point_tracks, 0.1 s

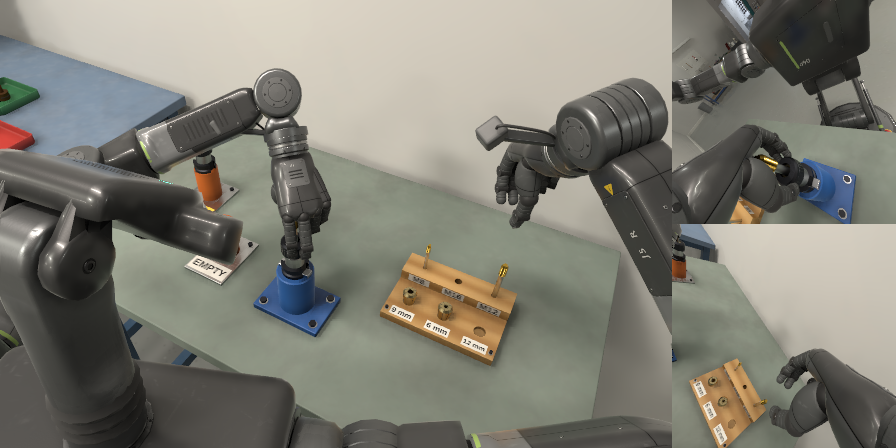R 241 -23 667, -2 73 68, 4 -68 73, 32, tips 15 23 124, 24 70 125, 6 70 126, -10 40 66, -22 39 59. L -67 27 767, -1 73 68, -32 -65 69, 34, tips 15 -22 124, 24 -70 126, 6 -71 125, -10 -43 56, -22 -42 51. Camera 710, 2 -73 -69
0: (538.0, 130.8, 0.585)
1: (515.6, 218.8, 0.648)
2: (507.0, 193.8, 0.686)
3: (0.015, 0.023, 0.124)
4: (0.024, 0.070, 0.125)
5: (0.006, 0.070, 0.126)
6: (-0.010, 0.040, 0.066)
7: (-0.022, 0.039, 0.059)
10: (288.2, 179.6, 0.686)
11: (288.3, 228.8, 0.786)
12: (297.1, 251.8, 0.749)
13: (0.015, -0.022, 0.124)
14: (0.024, -0.070, 0.126)
15: (0.006, -0.071, 0.125)
16: (-0.010, -0.043, 0.056)
17: (-0.022, -0.042, 0.051)

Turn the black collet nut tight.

0: (538.4, 131.3, 0.585)
1: (515.8, 219.3, 0.648)
2: (507.2, 194.3, 0.686)
4: (0.024, 0.069, 0.125)
6: (-0.010, 0.040, 0.065)
7: (-0.022, 0.039, 0.060)
10: (289.3, 180.0, 0.685)
11: (295.3, 228.1, 0.787)
12: (290.1, 252.5, 0.748)
13: (0.015, -0.021, 0.124)
14: (0.024, -0.071, 0.126)
15: (0.006, -0.072, 0.125)
16: (-0.011, -0.043, 0.056)
17: (-0.022, -0.040, 0.051)
